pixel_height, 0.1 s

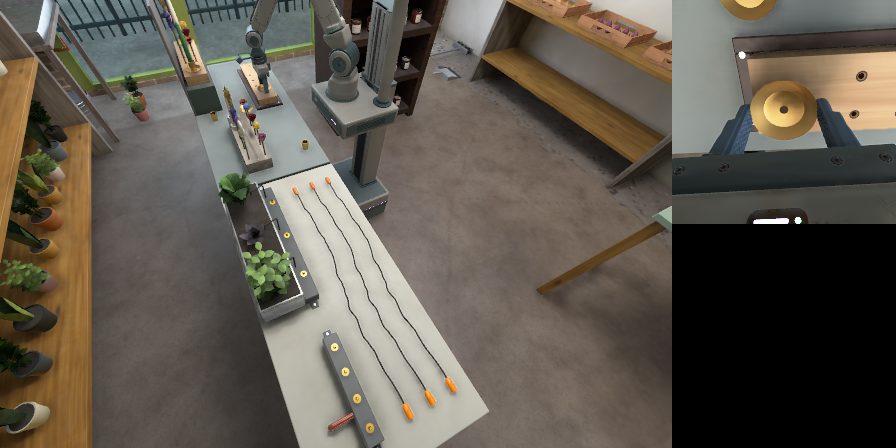R -329 792 1334, 1 100 0, -46 0 89, 65. Base. Camera 873, 3 83 55, 100 -4 0

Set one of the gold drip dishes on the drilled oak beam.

R263086079500500500498 B500500500
